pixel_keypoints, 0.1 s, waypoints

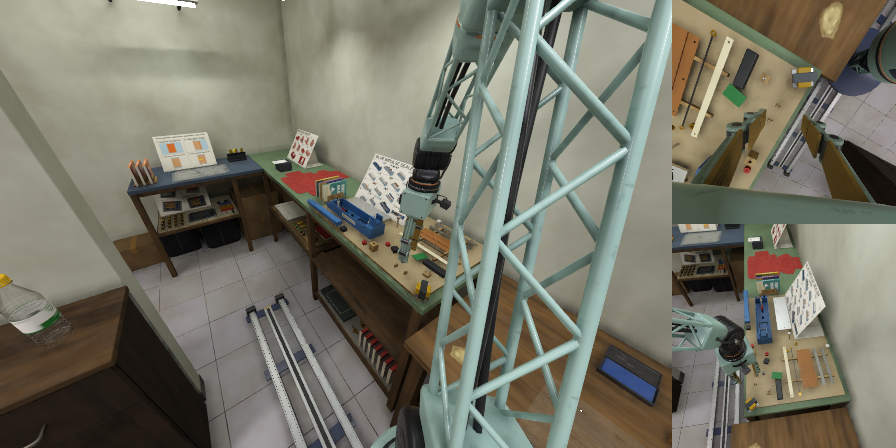R 258 91 805, -1 84 54, -60 43 -68, 72. Base. Camera 648, 0 -85 -53

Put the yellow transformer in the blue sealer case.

R588512462585544467578568457
